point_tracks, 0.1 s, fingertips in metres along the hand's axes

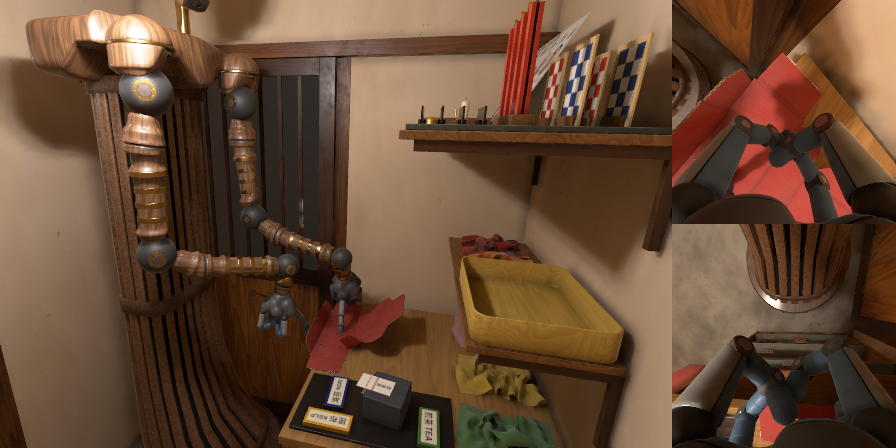R -229 417 1318, -20 96 20, 85 7 52, 118, tips 0 1 98, 8 5 115, 1 139 161, -12 3 117. L 53 347 1554, 11 76 64, 23 -64 73, 110, tips 0 -11 134, -4 -4 149, -2 -140 160, -5 0 167. Base. Camera 1624, 2 -96 -26
0: (278.3, 306.7, 1.293)
1: (254.6, 338.3, 1.282)
2: (289.9, 334.7, 1.354)
3 thumb: (0.000, 0.001, 0.098)
4 index: (0.008, 0.005, 0.115)
5 middle: (0.001, 0.139, 0.161)
6 ring: (-0.012, 0.003, 0.117)
10: (344.7, 285.0, 1.477)
11: (350.2, 291.3, 1.601)
12: (344.0, 315.5, 1.507)
13 thumb: (0.000, -0.011, 0.134)
14 index: (-0.004, -0.004, 0.149)
15 middle: (-0.002, -0.140, 0.160)
16 ring: (-0.005, 0.000, 0.167)
base: (0.000, 0.000, 0.000)

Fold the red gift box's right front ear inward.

0: (275.8, 309.1, 1.293)
1: (250.3, 340.2, 1.283)
2: (289.0, 336.6, 1.357)
3 thumb: (0.000, -0.009, 0.162)
4 index: (0.012, 0.002, 0.027)
5 middle: (0.000, 0.140, 0.161)
6 ring: (-0.014, 0.003, 0.024)
10: (343.7, 288.7, 1.477)
11: (349.8, 290.7, 1.608)
12: (342.9, 318.5, 1.516)
13 thumb: (0.000, 0.011, 0.165)
14 index: (0.012, -0.002, 0.027)
15 middle: (0.002, -0.130, 0.167)
16 ring: (0.006, 0.000, 0.159)
